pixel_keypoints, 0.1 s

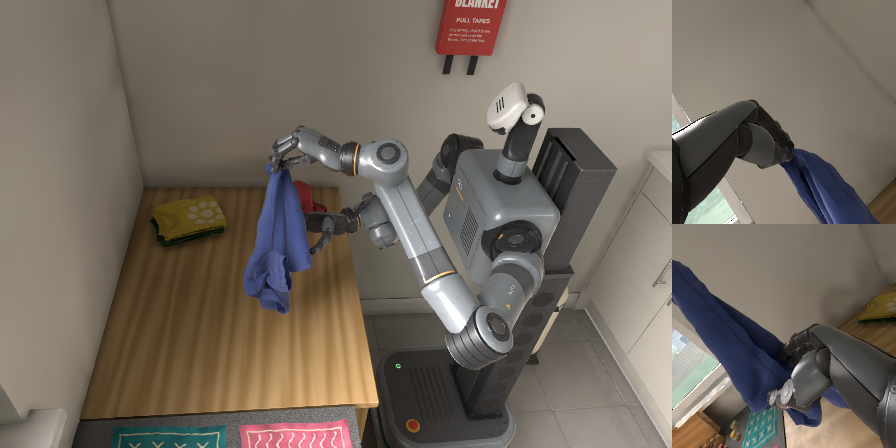R -81 48 1252, -45 67 -60, -89 -36 28, 49, tips 17 14 123, 27 79 124, 6 80 125, -16 80 121. L -109 -125 1045, -77 37 52, 60 69 40, 0, tips 15 -40 124, 24 -53 125, 6 -53 125, -13 -47 121. Base. Camera 1156, 8 -76 -65

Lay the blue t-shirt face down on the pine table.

R488480499476537499454522498t500500500i500500500m500500500r500500500 L490364500t507464482i498521490m500511494r500500500
